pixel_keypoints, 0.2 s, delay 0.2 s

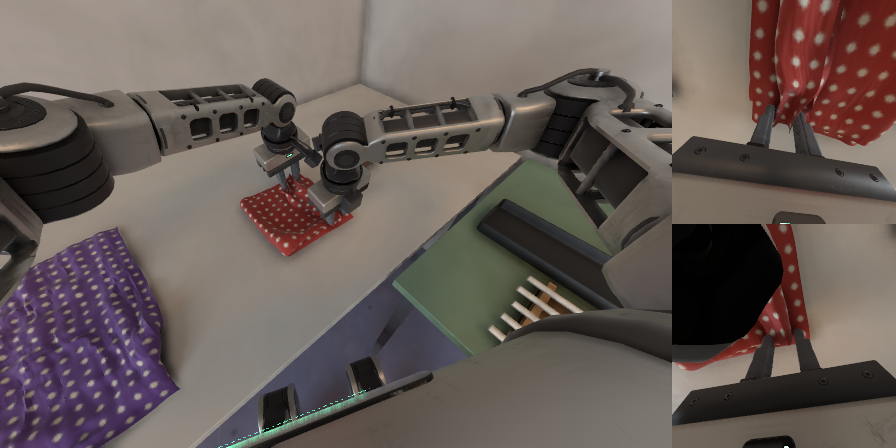R 1 -23 508, -5 44 90, 76 -56 32, 29. L -116 -111 578, -5 44 90, -76 57 -32, 26. Base. Head -17 52. Camera 1213, 0 -62 -78

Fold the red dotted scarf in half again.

R506431505492491502511471506 L448377505446439503463423506
